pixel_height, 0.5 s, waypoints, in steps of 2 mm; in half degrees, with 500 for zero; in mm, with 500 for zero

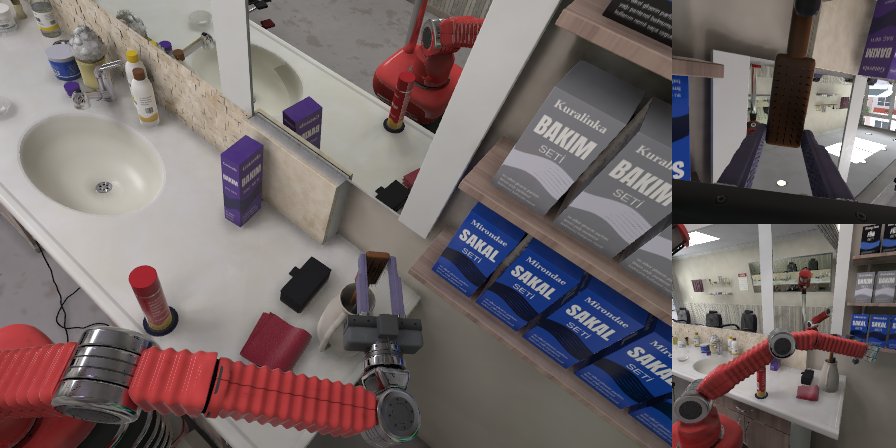R 189 645 421, -1 -4 100, -100 0 -1, 47. Camera 1853, 13 78 61, 99 -17 0

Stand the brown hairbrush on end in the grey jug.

R366283562501499500490
